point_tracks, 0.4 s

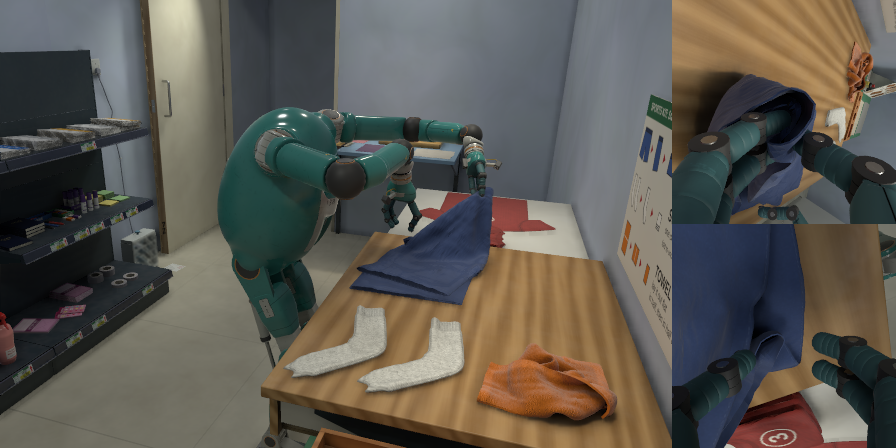R 197 1 1615, 8 85 52, -77 -27 57, 42, tips 0 -30 145, 12 29 147, -12 29 147. L 437 -89 1638, -1 85 -53, 2 -53 -85, 0, tips 0 10 145, 12 -3 147, -12 -3 146. Base. Camera 1476, 3 -94 -33
0: (400.4, 187.6, 1.552)
1: (410.1, 226.1, 1.597)
2: (392.7, 220.5, 1.632)
3: (0.000, -0.030, 0.145)
4: (0.012, 0.029, 0.147)
5: (-0.012, 0.029, 0.147)
10: (474.7, 162.1, 1.701)
11: (480.6, 191.6, 1.629)
12: (479.0, 195.4, 1.646)
13: (0.000, 0.010, 0.145)
14: (0.012, -0.003, 0.147)
15: (-0.012, -0.003, 0.146)
base: (0.000, 0.000, 0.000)

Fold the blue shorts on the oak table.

0: (402.6, 191.4, 1.543)
1: (411.6, 228.7, 1.597)
2: (391.8, 224.0, 1.622)
3: (0.000, -0.030, 0.146)
4: (0.012, 0.030, 0.147)
10: (482.5, 161.1, 1.684)
11: (485.8, 191.2, 1.614)
12: (484.5, 195.0, 1.631)
13: (0.000, -0.013, 0.132)
14: (0.012, 0.017, 0.136)
15: (-0.012, 0.016, 0.136)
